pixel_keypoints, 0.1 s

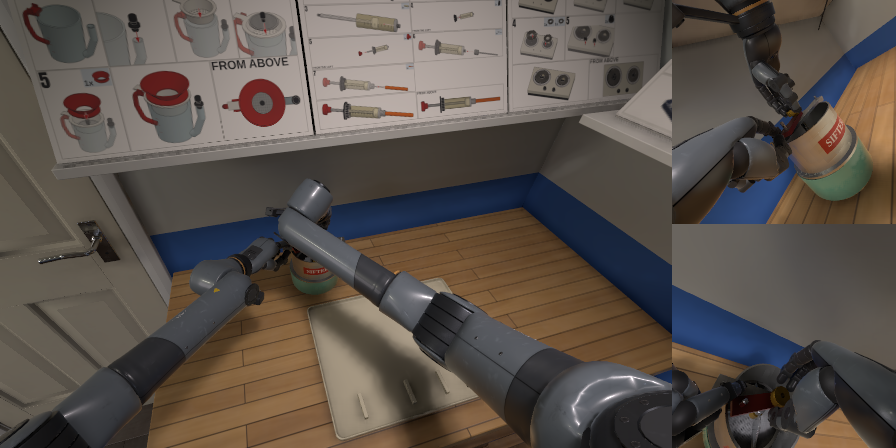R -59 30 837, -1 76 65, 9 -65 76, 32, tips 17 23 123, 26 71 125, 6 71 125, -13 40 66. L -150 105 831, 21 40 89, -40 87 -29, 0, tips 35 -77 94, 30 -110 121, 6 -40 65, -13 -37 60. Base. Camera 744, 0 -75 -66

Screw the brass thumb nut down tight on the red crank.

R476461504478523508475508500t500500500i500501500m500500500r500500499 L425537509441566507445556507t500500500i499514504m500500500r500500500 B500500500
